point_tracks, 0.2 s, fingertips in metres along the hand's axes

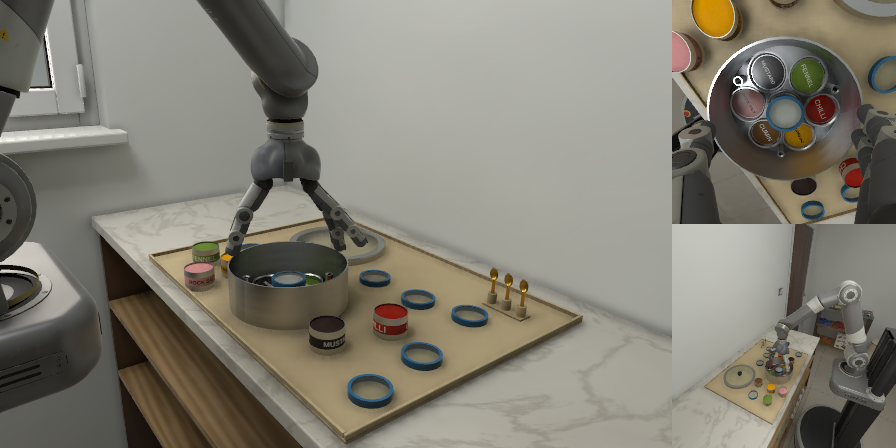R -83 29 919, -1 95 32, 99 -3 14, 152, tips 0 -91 177, 30 90 179, 0 90 178, -30 121 160. Base. Camera 1300, 1 -95 -32
0: (285.1, 171.3, 0.881)
1: (234.7, 242.3, 0.907)
2: (336.3, 238.4, 0.932)
3 thumb: (0.000, -0.091, 0.177)
4 index: (0.030, 0.090, 0.179)
5 middle: (0.000, 0.090, 0.178)
6 ring: (-0.030, 0.121, 0.160)
base: (0.000, 0.000, 0.000)

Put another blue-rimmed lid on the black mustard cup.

0: (287.5, 171.5, 0.880)
1: (238.5, 242.4, 0.908)
2: (337.6, 238.7, 0.930)
3 thumb: (0.000, -0.084, 0.176)
4 index: (0.030, 0.083, 0.179)
5 middle: (0.000, 0.082, 0.178)
6 ring: (-0.030, 0.125, 0.157)
